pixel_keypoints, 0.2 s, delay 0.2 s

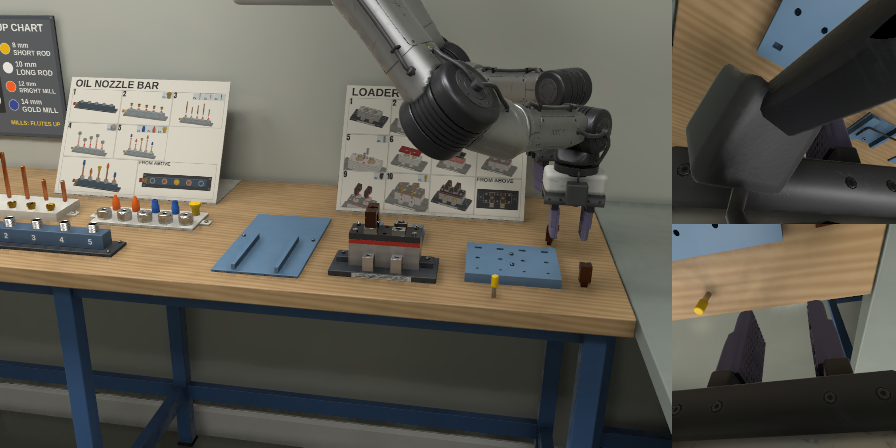R 390 9 1228, 0 93 36, 98 7 -16, 38. L 400 -74 1345, 1 94 35, -99 6 -15, 38. Base. Camera 573, 0 -93 -36

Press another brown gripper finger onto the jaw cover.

R760431534734529532768531533 L743328522728427512744419532 B500500500
